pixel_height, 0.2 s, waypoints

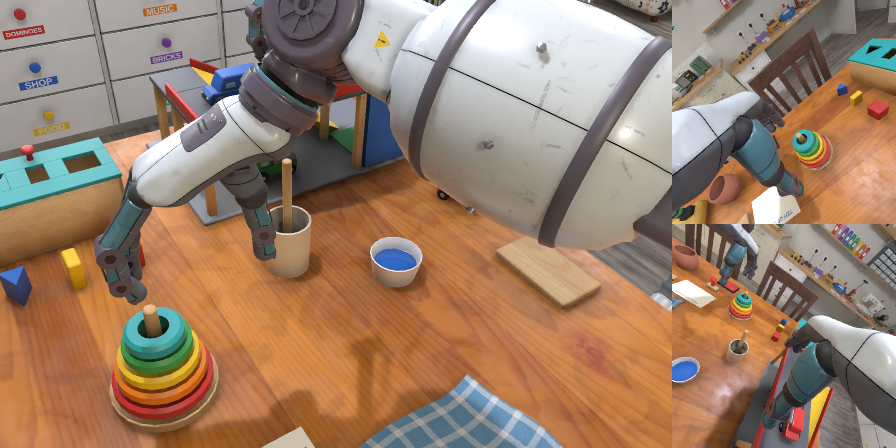R -13 328 785, 0 100 0, -84 0 -54, 119, tips 21 -14 152, 30 130 154, 6 130 155. L -111 393 422, -1 100 -1, 92 1 38, 104, tips 21 5 153, 30 -120 155, 6 -120 155. Camera 593, 3 63 77, 100 -4 0

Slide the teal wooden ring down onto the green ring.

R314040265500500500500 L212251210500500499501t500500500i500499500m500499500
